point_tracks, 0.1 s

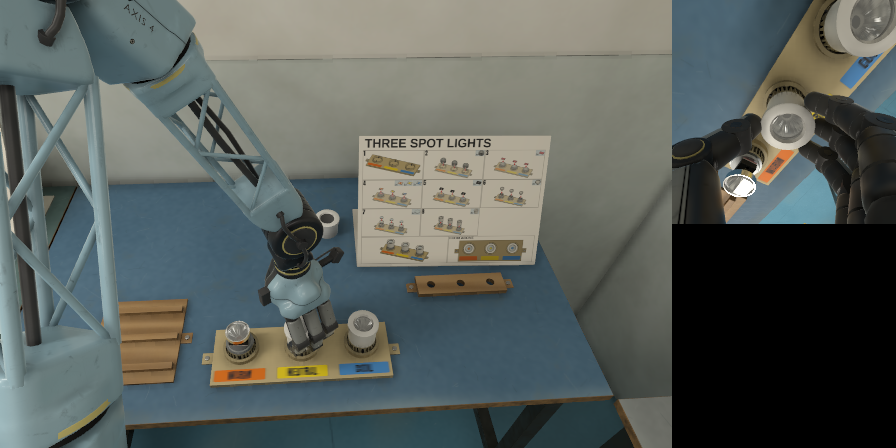R -71 189 903, -1 69 72, 58 59 -56, 54, tips 0 -36 176, 30 30 177, 0 41 179, -30 29 177. Base. Camera 873, 2 -69 -72
0: (293.8, 285.0, 0.816)
1: (287.3, 309.3, 0.923)
2: (308.0, 336.9, 0.882)
3: (0.000, -0.036, 0.176)
4: (0.030, 0.030, 0.177)
5: (0.000, 0.041, 0.179)
6: (-0.030, 0.029, 0.177)
base: (0.000, 0.000, 0.000)

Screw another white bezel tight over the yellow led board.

0: (294.4, 284.1, 0.817)
1: (294.9, 309.7, 0.923)
2: (300.8, 335.4, 0.884)
3: (0.000, -0.029, 0.175)
4: (0.030, 0.029, 0.177)
5: (0.000, 0.028, 0.177)
